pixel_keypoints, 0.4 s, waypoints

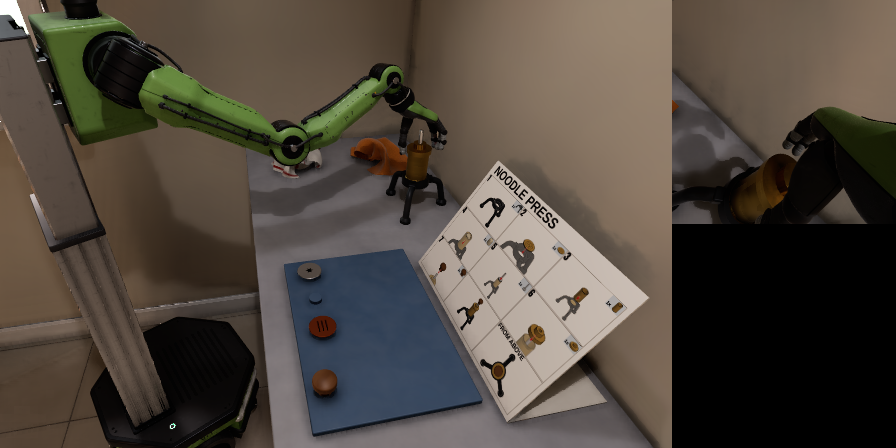R 224 -208 1185, 7 87 49, 94 -23 27, 82, tips 17 -1 124, 21 96 125, 4 96 125, -13 96 122. Base. Camera 701, 0 -81 -58

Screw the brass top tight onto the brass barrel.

R582318503566390496595381499t498502500i500497500m500497500r500498500 B500500500
